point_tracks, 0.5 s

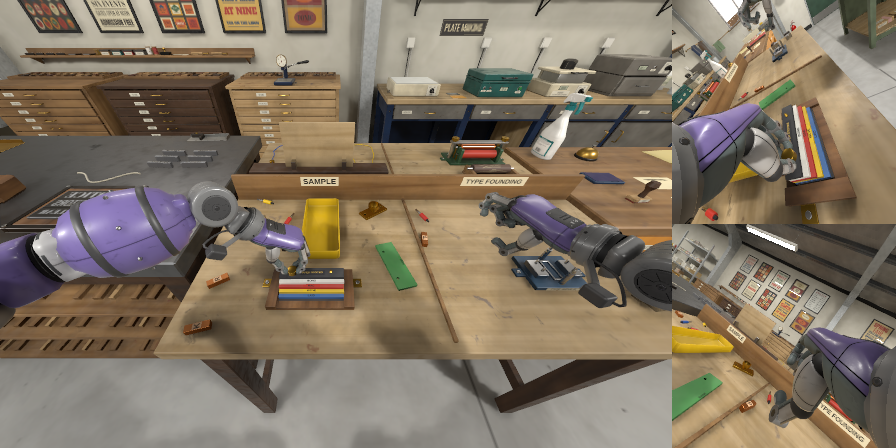R 306 8 457, -26 21 94, -33 -94 12, 28, tips 16 17 107, 16 76 108, 6 43 74, -10 40 66. L -103 101 518, 0 74 67, -96 18 -19, 13, tips 17 -32 124, 24 -62 125, 4 -57 125, -10 -42 56. Base. Head 0 42. Camera 1364, 0 -74 -67
0: (554.2, 211.4, 0.344)
1: (489.7, 238.0, 0.454)
2: (480.0, 215.8, 0.460)
3: (0.016, 0.017, 0.107)
4: (0.016, 0.076, 0.108)
5: (0.006, 0.043, 0.074)
6: (-0.010, 0.040, 0.066)
10: (282.2, 229.0, 0.437)
11: (283.4, 268.2, 0.515)
12: (297.5, 265.1, 0.521)
13: (0.017, -0.032, 0.124)
14: (0.024, -0.062, 0.125)
15: (0.004, -0.057, 0.125)
16: (-0.010, -0.042, 0.056)
base: (0.000, 0.000, 0.000)
head: (-0.002, 0.732)

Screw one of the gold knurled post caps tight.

0: (554.5, 211.4, 0.344)
1: (489.9, 238.0, 0.454)
2: (480.2, 215.8, 0.460)
4: (0.016, 0.077, 0.108)
6: (-0.010, 0.040, 0.065)
10: (282.5, 229.8, 0.437)
11: (286.4, 268.1, 0.516)
12: (295.2, 267.0, 0.518)
13: (0.017, -0.066, 0.108)
14: (0.020, -0.039, 0.116)
15: (0.005, -0.043, 0.117)
16: (-0.010, -0.043, 0.056)
